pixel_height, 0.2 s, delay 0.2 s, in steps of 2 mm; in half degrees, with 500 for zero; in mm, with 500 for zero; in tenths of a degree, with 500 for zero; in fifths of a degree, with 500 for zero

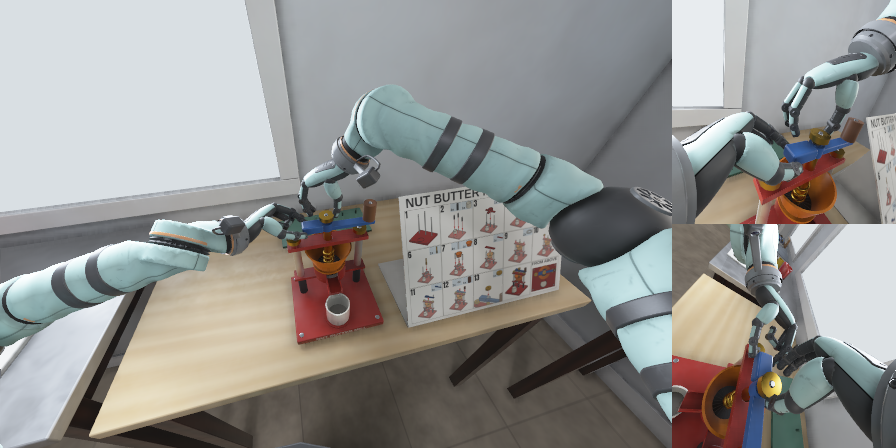R -33 273 350, 0 100 0, -96 0 29, 36, tips 8 14 105, 18 62 105, 3 62 105. L -72 298 330, 85 52 10, 6 10 -99, 12, tips 13 -23 104, 14 -57 105, 5 -38 52. Base. Head 8 33. Camera 1363, -1 66 75, 100 2 0

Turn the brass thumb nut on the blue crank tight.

R328215546500500500496t506504500i500500500m500500500 L301228533500500500488t500491498i501510498m500500501 B500500500
